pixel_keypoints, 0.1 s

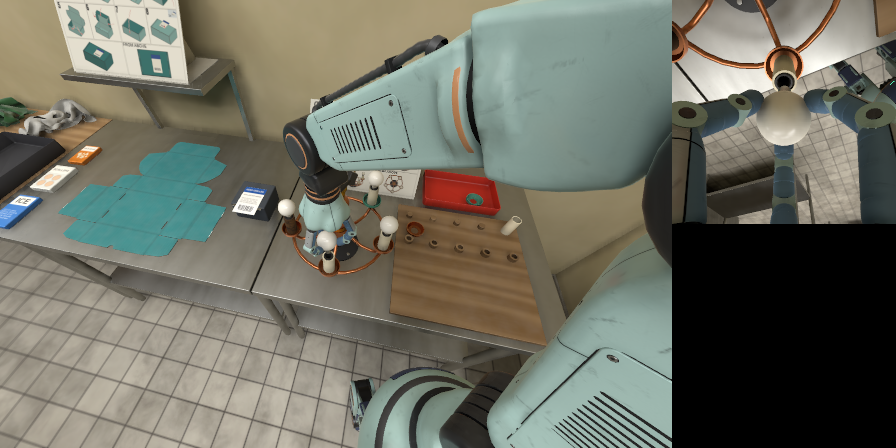R -20 35 538, 2 59 81, 42 73 -54, 38, tips 0 -27 146, 23 13 146, -24 14 146. Base. Head -4 54. Camera 1547, 0 -59 -81

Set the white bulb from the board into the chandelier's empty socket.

R487470502486511494494533509t500514494i481490491m519489491 B500500500
